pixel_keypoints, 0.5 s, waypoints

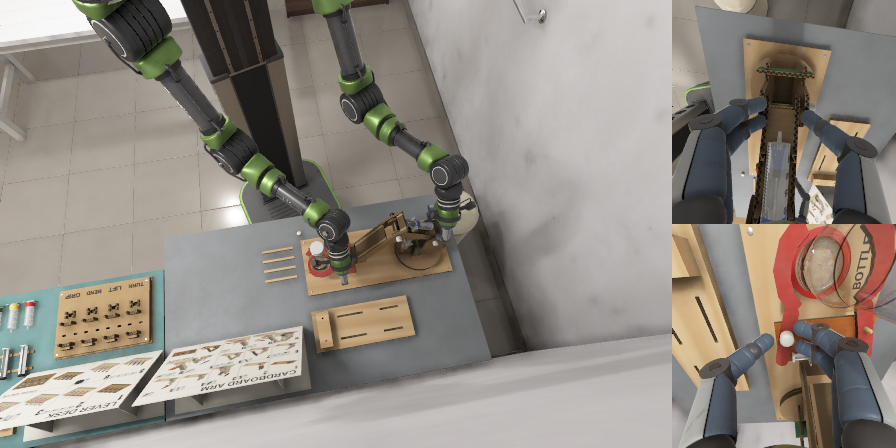R 18 147 1230, 5 36 93, -21 -91 36, 22, tips 0 -20 145, 12 19 147, -12 19 147. L 307 10 1168, 1 36 93, 20 91 -36, 38, tips 0 28 145, 12 -27 147, -12 -27 147. Base. Camera 2096, -1 -37 -93

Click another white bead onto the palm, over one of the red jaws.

R502544490t500500500m500500500 L609480503602519502595489504t500500500i500498500m500500501 B500500500
